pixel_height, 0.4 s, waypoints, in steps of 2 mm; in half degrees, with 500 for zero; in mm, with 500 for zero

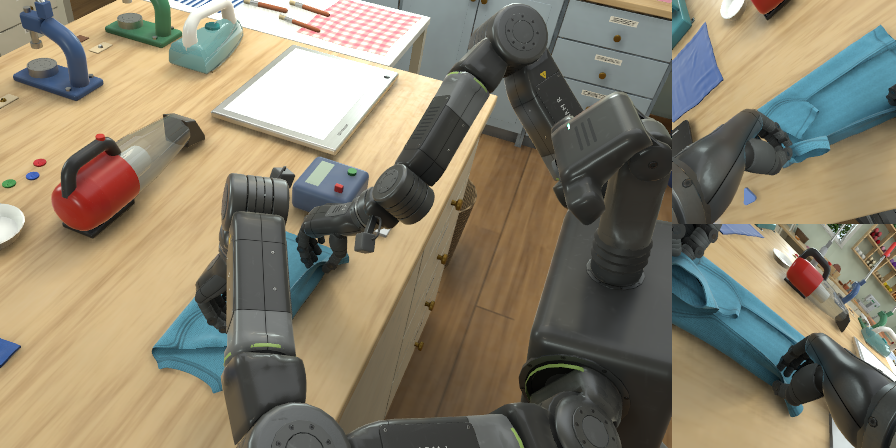R 24 738 737, -8 100 3, -92 -9 38, 13, tips 15 31 124, 21 59 125, 4 59 125, -12 59 122, -28 61 109. L -72 678 566, 39 91 -13, 87 -41 -29, 0, tips 17 -46 122, 21 -58 126, 4 -52 124, -13 -49 121, -28 -51 109. Camera 1649, 5 66 75, 100 -7 0

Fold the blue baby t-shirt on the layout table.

R317260457498500494487t500508500i500492500m500492500r500492500l501490500 L250313486t502478488i498517493m501506497r500500500l500500500
